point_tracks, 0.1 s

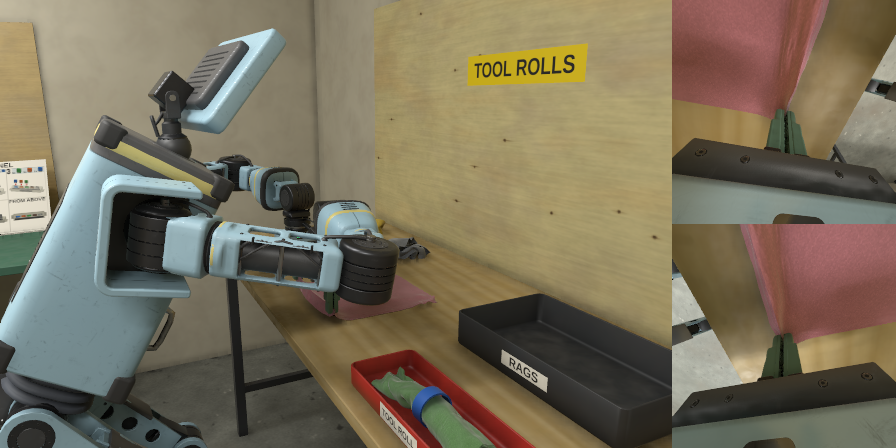R -9 186 1204, 0 97 23, 92 -9 38, 2. L -101 133 1423, -1 97 23, -93 8 -37, 2. Base. Camera 501, -2 -97 -24
0: (330.8, 254.6, 1.176)
1: (326.2, 306.7, 1.199)
2: (335.4, 305.2, 1.208)
10: (296.3, 229.3, 1.396)
11: (292.6, 273.8, 1.419)
12: (300.7, 272.8, 1.427)
base: (0.000, 0.000, 0.000)

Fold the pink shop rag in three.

0: (337.0, 248.3, 1.178)
1: (330.1, 300.4, 1.200)
2: (338.6, 299.5, 1.208)
10: (301.6, 224.1, 1.398)
11: (295.7, 268.6, 1.419)
12: (303.7, 268.1, 1.427)
